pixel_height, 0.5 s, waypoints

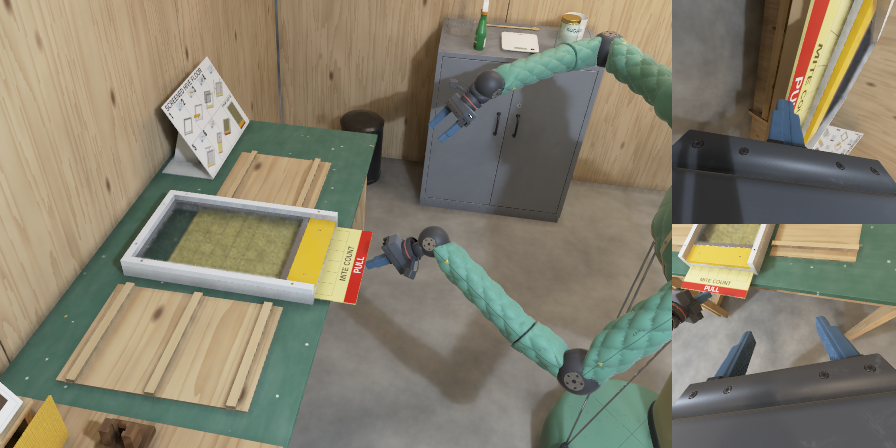R 338 988 1730, -70 70 -16, -22 0 97, 80. L 122 1226 1361, -81 57 16, -56 -82 11, 0. Base. Camera 1244, 1 62 78, 100 -2 0

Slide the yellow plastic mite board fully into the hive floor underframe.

R437130256 L352261018500500500500 B499500500
